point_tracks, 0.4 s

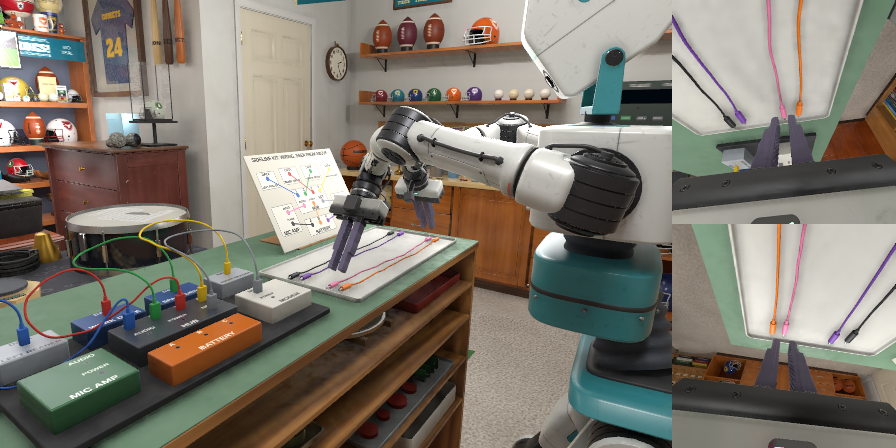R 282 -1 1384, 31 68 67, -84 -14 53, 15. L 5 94 1021, -34 90 -28, 82 14 -56, 15. Base. Camera 380, 1 -97 -23
0: (419.6, 194.4, 1.304)
1: (432.3, 223.4, 1.375)
2: (421.6, 221.8, 1.393)
10: (354.8, 217.1, 1.055)
11: (343.7, 265.9, 1.012)
12: (331.0, 263.0, 1.031)
base: (0.000, 0.000, 0.000)

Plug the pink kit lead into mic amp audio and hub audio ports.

0: (419.6, 194.5, 1.304)
1: (432.3, 223.4, 1.375)
2: (421.6, 221.9, 1.393)
10: (352.4, 213.6, 1.045)
11: (341.3, 262.7, 1.001)
12: (328.4, 259.9, 1.021)
